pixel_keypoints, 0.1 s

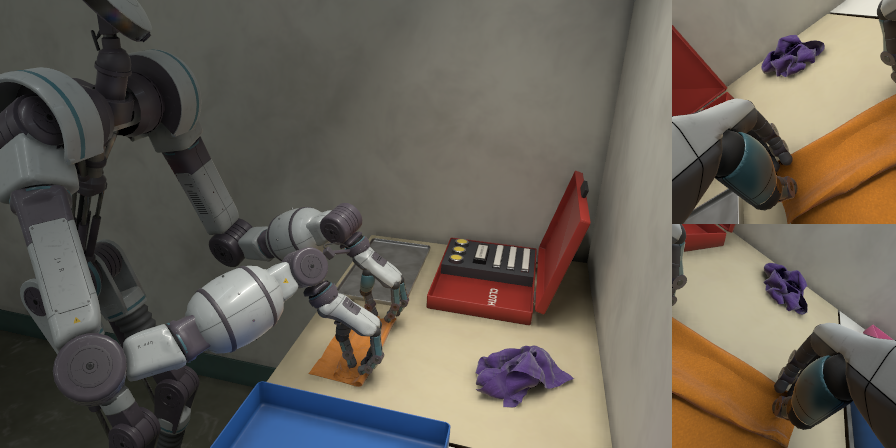R 49 304 1278, 0 93 38, 95 12 -30, 6, tips 21 44 153, 30 71 154, 6 71 154. L 116 226 1468, 0 92 38, -95 -12 30, 18, tips 22 -39 153, 30 -77 154, 6 -78 155. Base. Camera 802, 0 -92 -38

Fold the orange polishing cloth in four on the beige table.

R522634500516703500525706501t500501500i500500500m500500500 L546569500536630501552633500t500500500i500500501m500500500 B500500500
